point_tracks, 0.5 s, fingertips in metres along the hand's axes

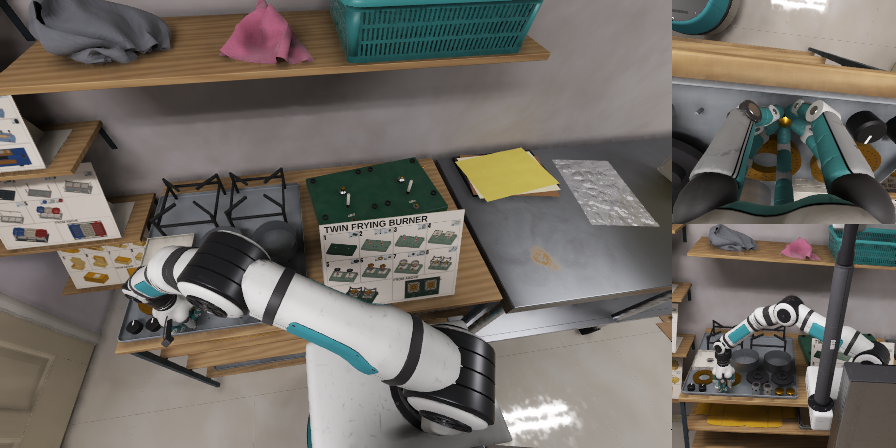R -450 291 871, 0 59 81, -76 -52 38, 13, tips 0 -15 147, 15 -5 146, 9 12 147, -8 11 147, -13 -4 147. Base. Camera 895, 0 -59 -81
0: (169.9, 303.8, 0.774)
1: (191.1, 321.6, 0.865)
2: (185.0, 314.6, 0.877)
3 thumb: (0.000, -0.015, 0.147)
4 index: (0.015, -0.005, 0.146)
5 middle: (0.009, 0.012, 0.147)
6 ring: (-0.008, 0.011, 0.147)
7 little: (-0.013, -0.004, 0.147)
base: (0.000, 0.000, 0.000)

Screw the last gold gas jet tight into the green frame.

0: (163.5, 299.2, 0.746)
1: (185.0, 316.7, 0.839)
2: (181.1, 312.3, 0.846)
3 thumb: (0.000, -0.003, 0.141)
4 index: (0.000, 0.000, 0.138)
5 middle: (-0.002, -0.003, 0.137)
6 ring: (0.000, -0.001, 0.138)
7 little: (0.003, 0.001, 0.138)
